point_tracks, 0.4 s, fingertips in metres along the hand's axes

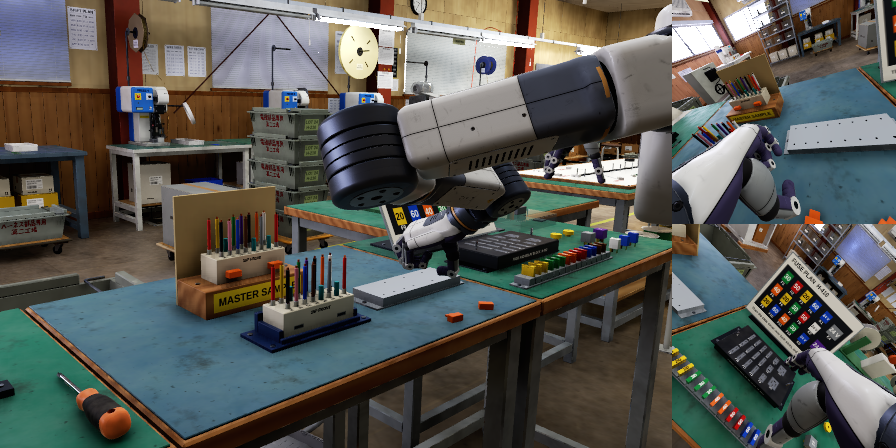R 544 -110 1386, -2 98 20, -80 -13 58, 96, tips 15 -12 123, 21 106 124, 4 106 125, -13 107 122, -28 104 102. L 154 85 1050, 1 86 50, 91 20 -35, 23, tips 17 -21 107, 17 -73 107, 6 -44 74, -10 -40 66, -21 -39 60. Base. Camera 372, 2 -98 -20
0: (578.2, 121.7, 1.361)
1: (600.0, 177.3, 1.352)
2: (547.5, 172.8, 1.419)
3 thumb: (0.015, -0.012, 0.123)
4 index: (0.021, 0.106, 0.124)
5 middle: (0.004, 0.106, 0.125)
6 ring: (-0.013, 0.107, 0.122)
7 little: (-0.028, 0.104, 0.102)
10: (429.3, 211.6, 0.990)
11: (436.2, 275.0, 1.043)
12: (412.4, 269.4, 1.058)
13 thumb: (0.017, -0.021, 0.107)
14 index: (0.017, -0.073, 0.107)
15 middle: (0.006, -0.044, 0.074)
16 ring: (-0.010, -0.040, 0.066)
17 little: (-0.021, -0.039, 0.060)
base: (0.000, 0.000, 0.000)

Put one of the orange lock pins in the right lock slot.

0: (578.2, 122.1, 1.362)
1: (599.9, 177.6, 1.353)
2: (547.5, 173.1, 1.420)
10: (483.6, 231.2, 1.024)
11: (484.8, 286.5, 1.091)
12: (460.7, 283.6, 1.096)
13 thumb: (0.016, -0.021, 0.107)
16 ring: (-0.010, -0.041, 0.066)
17 little: (-0.021, -0.039, 0.059)
